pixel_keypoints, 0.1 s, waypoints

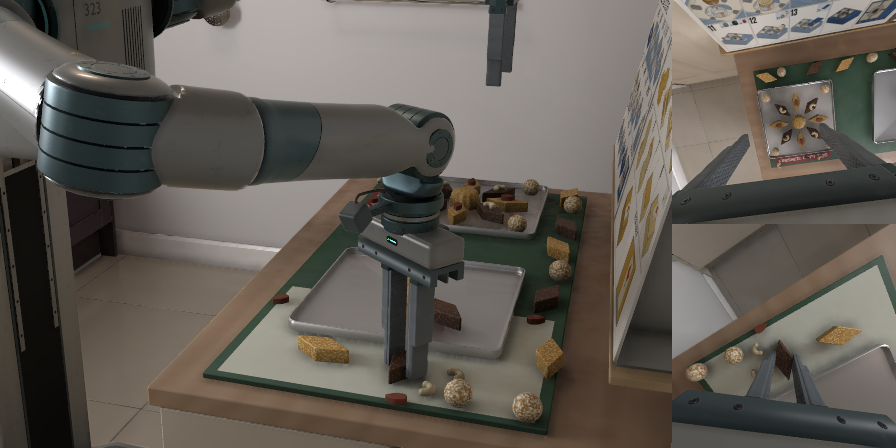R 80 156 1026, 0 94 34, -57 -28 77, 29. L 282 -262 1537, -1 94 34, -31 32 -90, 128. Base. Camera 518, 0 -94 -34

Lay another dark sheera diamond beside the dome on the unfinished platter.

R570537497580694499556672496 L666166500655283500667262500 B499500500
